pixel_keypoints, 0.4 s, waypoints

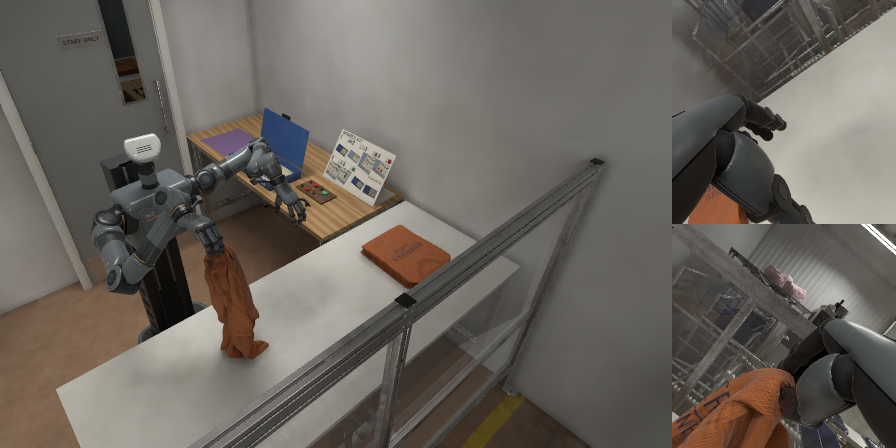R -360 77 1335, 41 89 21, 64 -11 -76, 0, tips 19 43 121, 25 59 125, 6 59 127, -13 49 121. L -195 -30 1761, -3 80 60, -75 -41 51, 96, tips 17 13 122, 29 -106 123, 6 -107 125, -18 -107 121. Base. Camera 2195, 2 -80 -60

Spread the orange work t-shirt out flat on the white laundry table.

R362483500379537500382536500t503524488i498478490m500485493r500501500 L449450500
